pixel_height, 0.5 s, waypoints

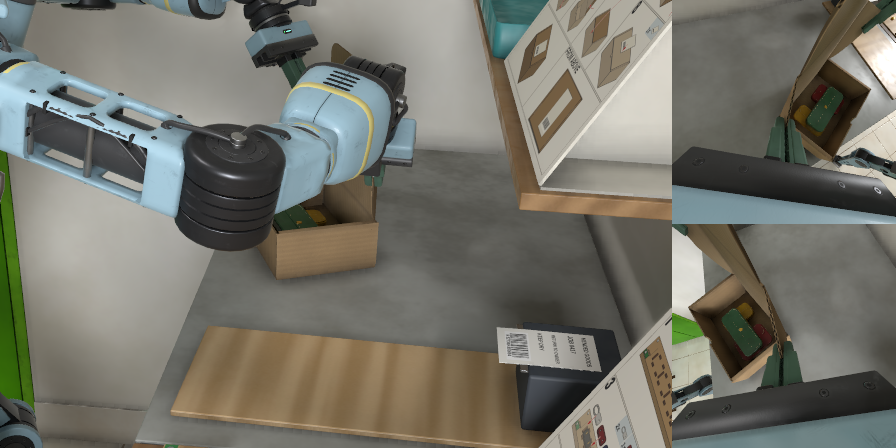R 75 526 1254, 10 79 61, 99 0 -16, 2. L -25 508 1545, 48 76 -44, -68 0 -73, 2. Base. Camera 694, 2 43 90, 100 -4 0

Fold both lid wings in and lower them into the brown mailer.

R355175165503542495498 L296098184501458494498 B500500500
